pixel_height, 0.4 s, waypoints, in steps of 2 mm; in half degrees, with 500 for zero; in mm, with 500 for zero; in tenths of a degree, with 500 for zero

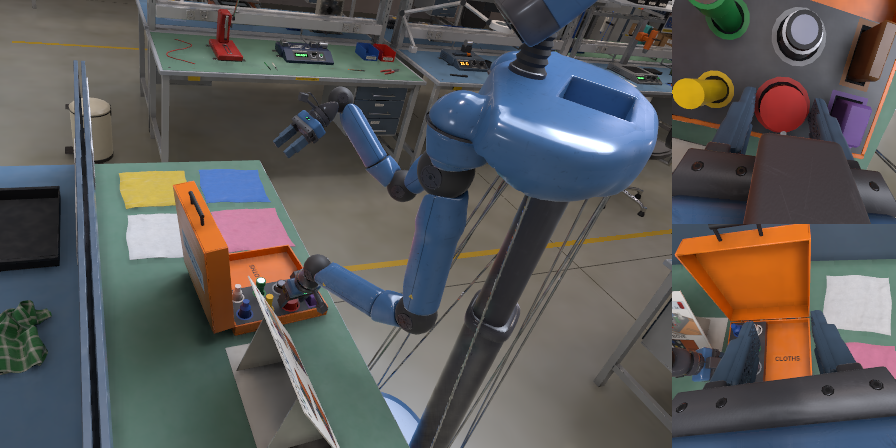R -21 727 1420, -65 61 -44, -56 -1 83, 53. L 71 1115 1197, -22 91 36, 85 0 52, 57. Base. Camera 1978, 11 56 82, 98 -18 0

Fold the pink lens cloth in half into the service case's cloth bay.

R285165598522483499500 L296289452499500498500 B500500500
